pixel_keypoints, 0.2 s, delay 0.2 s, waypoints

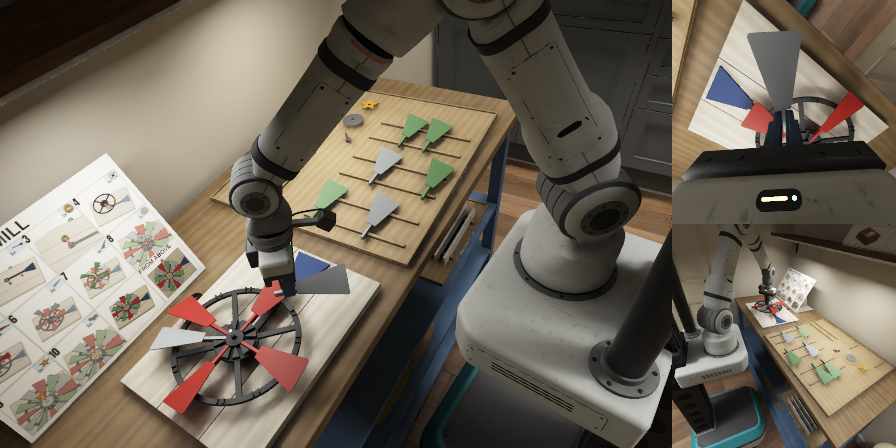R -81 106 808, 13 71 69, 13 68 -72, 5. Base. Camera 744, -13 -70 -70

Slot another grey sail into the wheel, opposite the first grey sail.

R412551477430614477429629482 B500500500
